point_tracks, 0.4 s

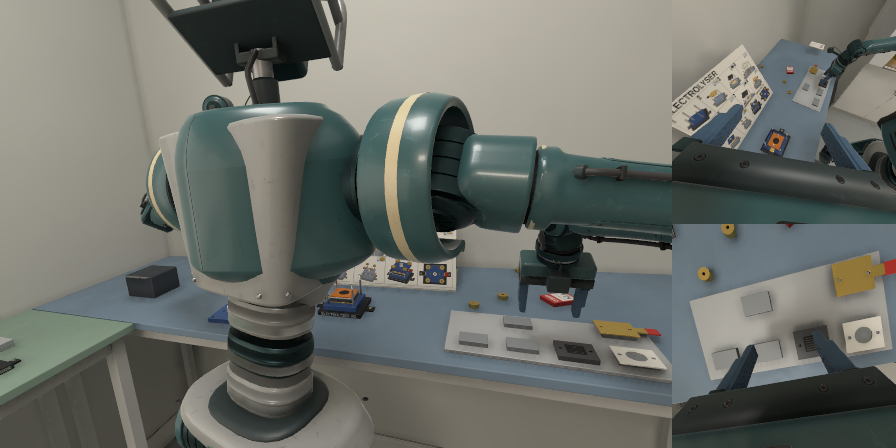R 412 161 667, 19 84 50, 92 2 -38, 78. L -101 -176 850, 87 48 10, -7 33 -94, 110. Base. Camera 419, -8 -98 -20
0: (555.7, 257.1, 0.606)
1: (519.0, 303.4, 0.686)
2: (577.7, 309.0, 0.648)
10: (250.6, 126.9, 0.838)
11: (288.9, 155.3, 0.789)
12: (298.7, 148.4, 0.911)
base: (0.000, 0.000, 0.000)

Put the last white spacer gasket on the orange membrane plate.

0: (628.8, 267.9, 0.559)
1: (580.8, 316.0, 0.639)
2: (648.2, 322.8, 0.601)
